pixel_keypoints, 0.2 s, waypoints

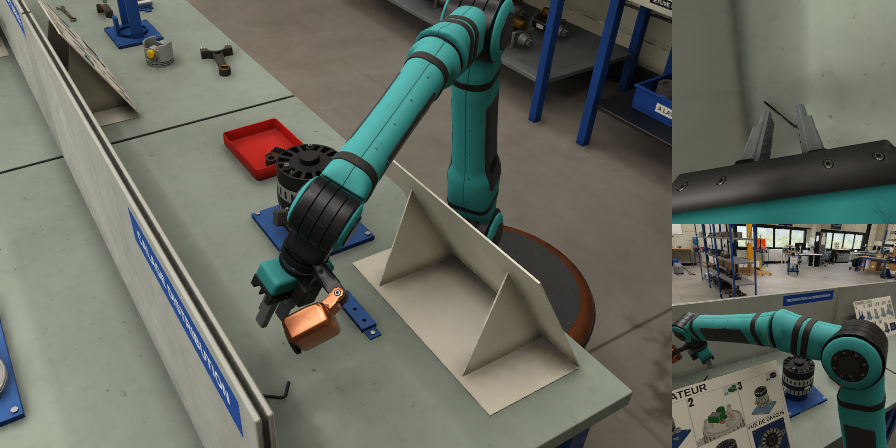R -98 142 1064, -37 69 62, 73 -19 66, 28. Base. Camera 894, -1 -79 -61

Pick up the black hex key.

R465610490428697485443666495 B500500500
